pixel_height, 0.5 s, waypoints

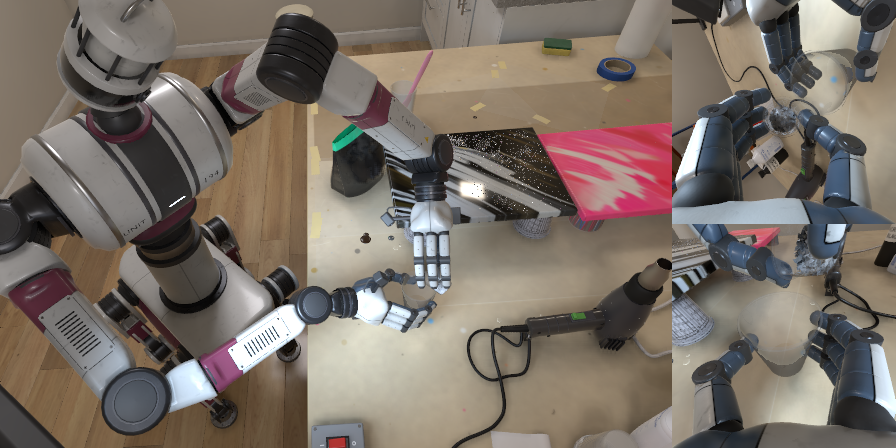R 121 795 472, 92 31 25, 26 0 -97, 58, tips 0 -40 145, 23 37 147, 0 36 147, -23 35 147. L 146 712 464, 2 69 -72, 23 70 68, 35, tips 0 26 145, 23 -23 146, 0 -26 147, -23 -24 146. Camera 861, -5 76 65, 100 6 0

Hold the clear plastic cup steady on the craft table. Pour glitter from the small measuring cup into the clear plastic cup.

R416295066500500500486t500504499i500498500m500498500r500499500 L432276148491507490485t500498499i500500500m500504499r500500500
